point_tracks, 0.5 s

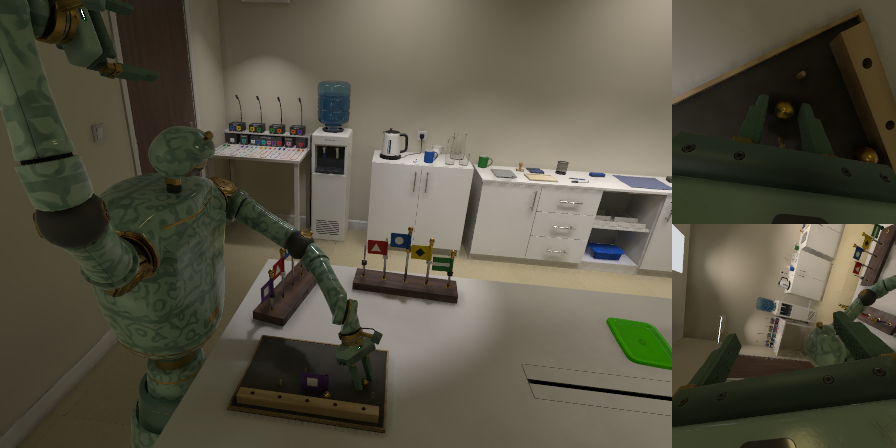R -334 -304 685, 43 -15 89, 36 93 -2, 110. L 80 446 1159, 26 96 8, -72 26 -64, 36. Base. Camera 901, 3 -92 -40
0: (63.0, 20.1, 0.578)
1: (122.5, 5.7, 0.686)
2: (149.6, 77.4, 0.683)
10: (352.0, 340.4, 1.148)
11: (356.2, 385.1, 1.140)
12: (369.7, 375.1, 1.177)
base: (0.000, 0.000, 0.000)

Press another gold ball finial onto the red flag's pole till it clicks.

0: (63.0, 20.1, 0.578)
1: (122.5, 5.6, 0.686)
2: (149.6, 77.3, 0.684)
10: (352.0, 340.6, 1.149)
11: (360.7, 382.0, 1.152)
12: (365.6, 378.3, 1.165)
